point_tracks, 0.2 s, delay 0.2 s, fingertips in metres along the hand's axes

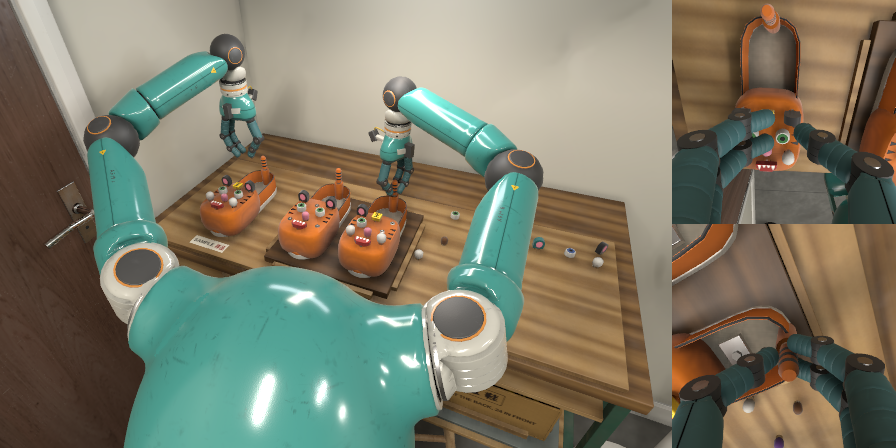R 141 -88 1014, 3 79 62, 72 -45 53, 7, tips 0 -13 145, 12 11 146, -12 11 146. L -226 -182 1028, 2 78 62, 91 24 -33, 16, tips 0 17 146, 12 -16 147, -12 -16 146. Base. Camera 678, -3 -78 -62
0: (395.6, 142.8, 0.939)
1: (388.9, 189.4, 1.006)
2: (396.0, 185.0, 1.021)
3 thumb: (0.000, -0.013, 0.145)
4 index: (0.012, 0.011, 0.146)
5 middle: (-0.012, 0.011, 0.146)
10: (235.7, 103.0, 0.953)
11: (250.1, 150.9, 1.022)
12: (238.0, 148.3, 1.034)
13 thumb: (0.000, 0.017, 0.146)
14 index: (0.012, -0.016, 0.147)
15 middle: (-0.012, -0.016, 0.146)
base: (0.000, 0.000, 0.000)

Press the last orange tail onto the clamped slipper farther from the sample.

0: (396.6, 137.3, 0.931)
1: (388.7, 185.3, 0.996)
2: (397.8, 179.7, 1.015)
3 thumb: (0.000, -0.017, 0.145)
4 index: (0.012, 0.017, 0.146)
5 middle: (-0.012, 0.019, 0.146)
10: (235.7, 103.1, 0.953)
11: (250.1, 150.9, 1.022)
12: (238.0, 148.4, 1.034)
